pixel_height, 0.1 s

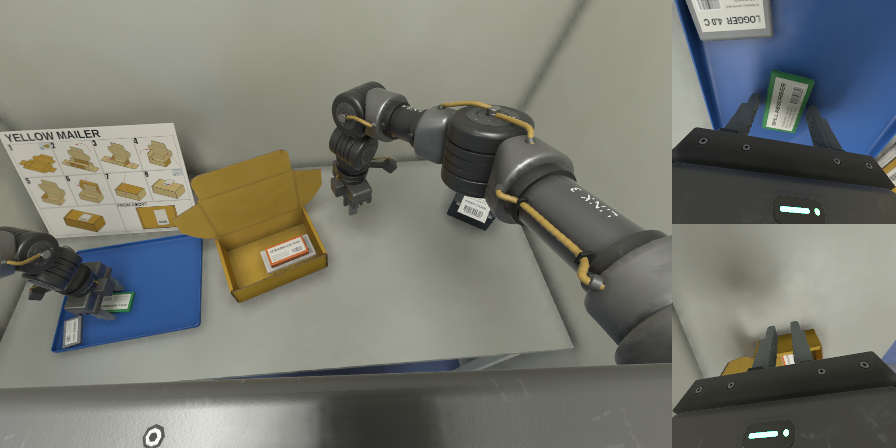R 35 673 467, 0 100 0, 40 0 -91, 20. L -559 809 268, 0 100 0, -7 0 100, 65. Base. Camera 828, 0 85 52, 100 0 0

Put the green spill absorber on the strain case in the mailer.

R349205155 L113301019500500500497 B500500500
